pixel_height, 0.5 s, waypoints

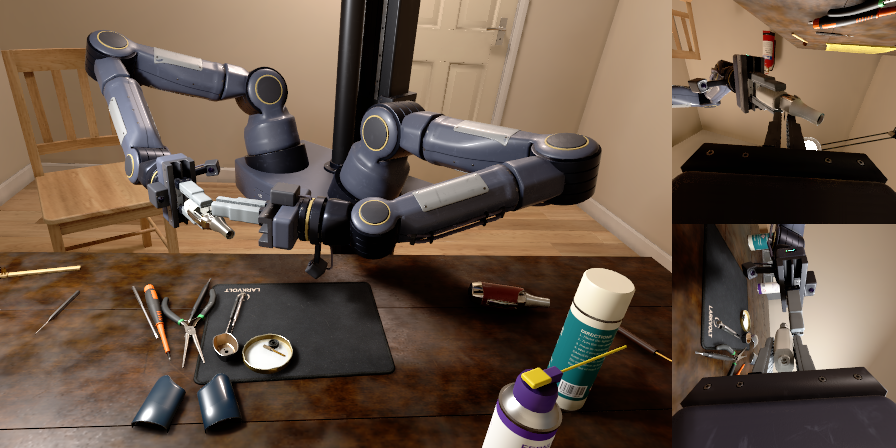R -181 326 627, 64 0 -77, 0 -100 0, 26. L -147 304 604, -98 0 18, -18 0 -98, 7. Camera 454, 3 47 88, 100 -6 0

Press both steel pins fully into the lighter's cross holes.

R204211128500500500475 L228199163508498491501
